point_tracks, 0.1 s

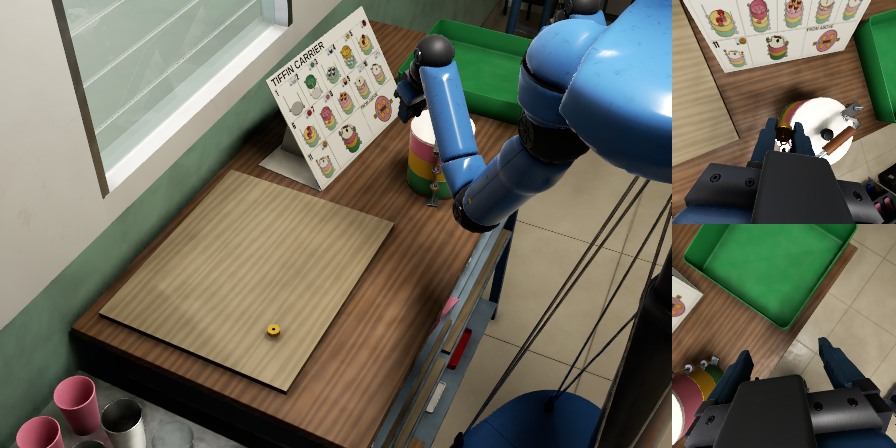R 510 -397 1965, -13 39 91, 95 -21 23, 94. L 164 -247 1786, -13 40 91, 83 -45 32, 25. Base. Camera 2122, 0 -73 -68
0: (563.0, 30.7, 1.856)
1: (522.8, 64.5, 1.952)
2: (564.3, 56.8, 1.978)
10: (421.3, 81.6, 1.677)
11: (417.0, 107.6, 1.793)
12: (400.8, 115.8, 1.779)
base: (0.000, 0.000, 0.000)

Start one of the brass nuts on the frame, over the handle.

0: (562.9, 30.7, 1.856)
1: (522.8, 64.5, 1.952)
2: (564.3, 56.8, 1.978)
10: (431.9, 64.1, 1.701)
11: (427.2, 93.2, 1.814)
12: (414.9, 99.7, 1.803)
